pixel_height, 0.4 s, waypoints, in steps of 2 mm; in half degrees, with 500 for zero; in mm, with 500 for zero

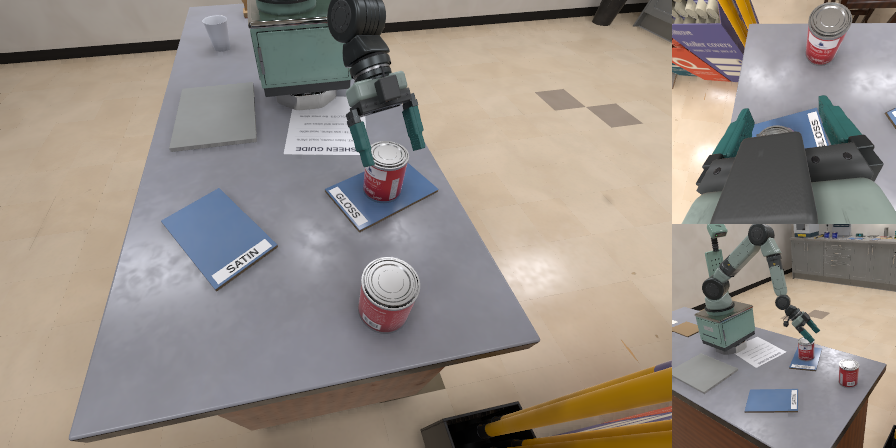R 100 355 443, 30 73 -62, -90 0 -44, 94. Camera 1449, 0 79 62, 100 0 0

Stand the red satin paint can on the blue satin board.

R380229537539518516500
